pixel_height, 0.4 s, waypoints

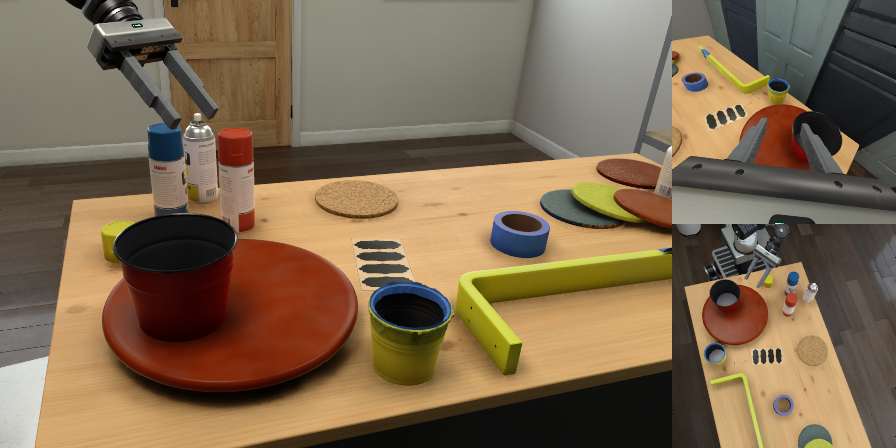R -202 276 878, 64 60 -48, -58 -3 -82, 62. Camera 574, 2 46 89, 100 -4 0

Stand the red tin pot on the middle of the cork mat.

R186173226494467521482
